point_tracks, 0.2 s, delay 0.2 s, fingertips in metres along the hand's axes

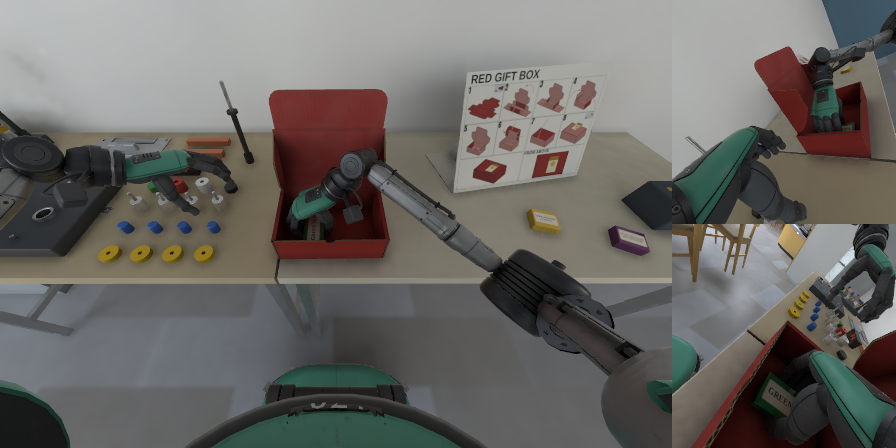R -60 20 556, 1 60 80, -100 4 -2, 49, tips 15 11 124, 21 74 126, 4 74 125, -12 74 121, -27 70 109. L -267 -63 476, 35 47 81, -70 70 -10, 80, tips 15 1 125, 21 -94 125, 4 -94 125, -12 -94 122, -28 -96 107. Base. Head 0 45. Camera 1276, 0 -60 -80
0: (305.5, 197.8, 0.459)
1: (324.7, 230.6, 0.556)
2: (297.0, 231.6, 0.555)
3 thumb: (0.015, 0.011, 0.124)
4 index: (0.021, 0.074, 0.126)
5 middle: (0.004, 0.074, 0.125)
6 ring: (-0.012, 0.074, 0.121)
7 little: (-0.027, 0.070, 0.109)
10: (152.3, 152.7, 0.378)
11: (191.3, 209.9, 0.471)
12: (227.2, 177.3, 0.481)
13 thumb: (0.015, 0.001, 0.125)
14 index: (0.021, -0.094, 0.125)
15 middle: (0.004, -0.094, 0.125)
16 ring: (-0.012, -0.094, 0.122)
17 little: (-0.028, -0.096, 0.107)
base: (0.000, 0.000, 0.000)
head: (0.001, 0.785)

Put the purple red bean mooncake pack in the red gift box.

0: (305.5, 197.8, 0.459)
1: (328.3, 230.4, 0.557)
2: (293.4, 231.7, 0.555)
3 thumb: (0.015, 0.004, 0.124)
4 index: (0.021, 0.086, 0.126)
5 middle: (0.004, 0.086, 0.125)
6 ring: (-0.012, 0.087, 0.121)
7 little: (-0.027, 0.088, 0.109)
10: (152.3, 152.7, 0.378)
11: (191.4, 209.9, 0.471)
12: (227.3, 177.3, 0.481)
14 index: (0.021, -0.095, 0.125)
16 ring: (-0.012, -0.095, 0.122)
17 little: (-0.028, -0.095, 0.107)
